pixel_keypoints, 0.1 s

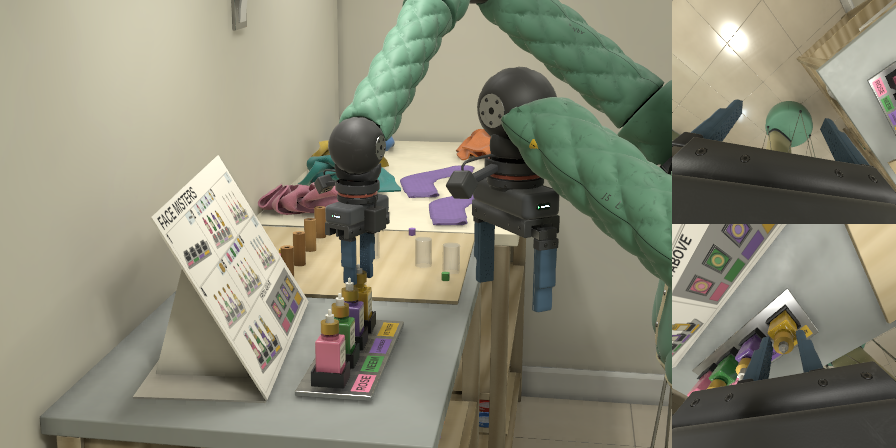R 36 79 1793, 2 96 27, 61 -22 76, 34. L 204 71 1297, 1 97 26, -41 -23 88, 110. Camera 642, -1 -97 -26

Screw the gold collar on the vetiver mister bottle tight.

R520465500519580496524565502 L677439499
